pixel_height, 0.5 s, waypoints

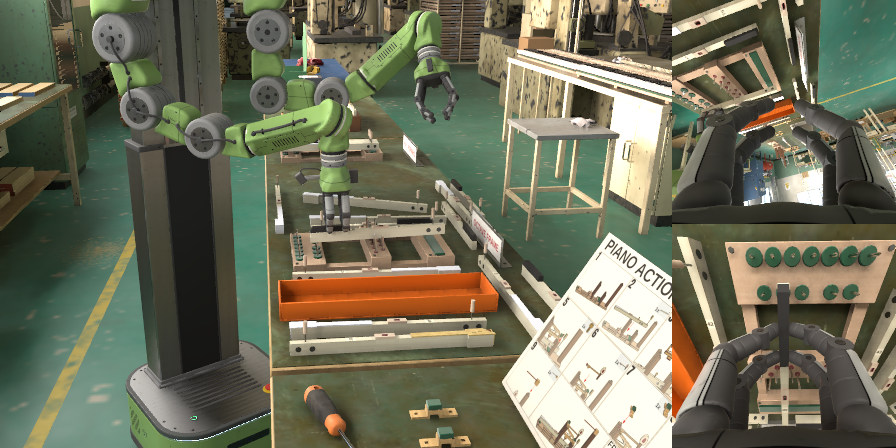R 4 545 1505, 5 100 1, -12 0 99, 4, tips 18 -10 145, 18 10 146, -18 10 146, -18 -10 146. L 264 324 1737, 11 82 -56, 96 -24 -16, 21, tips 18 19 147, 18 -18 147, -18 -18 147, -18 18 147. Base. Camera 634, 0 34 94, 100 0 0

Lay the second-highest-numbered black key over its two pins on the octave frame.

R336229078500501500496t500527484i500462475m500462475r500537474 L438113310500500500499t500500499i500500500m500500500r500500500 B500500500
